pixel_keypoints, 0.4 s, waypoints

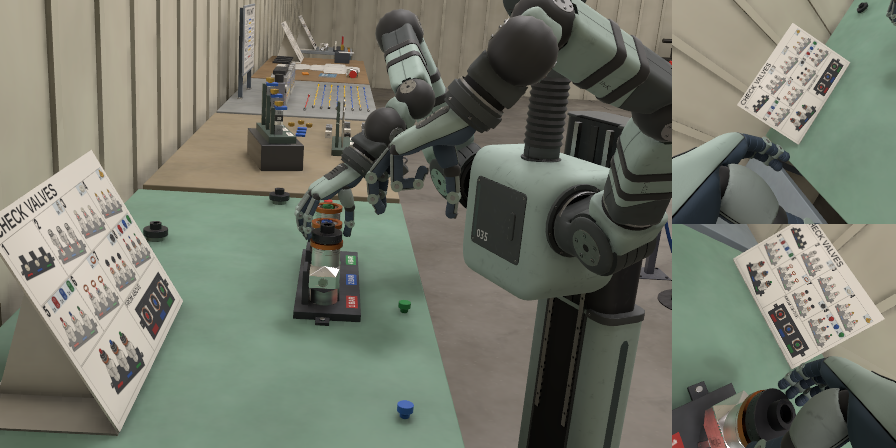R -15 13 1349, -6 95 29, -95 4 -31, 58, tips 12 4 104, 18 75 106, 3 74 105, -11 75 102. L 89 -21 882, -4 96 29, 98 10 -16, 66, tips 13 0 105, 20 -79 106, 5 -78 106, -8 -34 55. Base. Camera 547, 5 -96 -29

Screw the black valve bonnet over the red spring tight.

R495409501500502515483519485t500500500i500500500m500501500r500500500 L586312499615477499542467499t500500500i500500500m500500500r500500500 B500500500
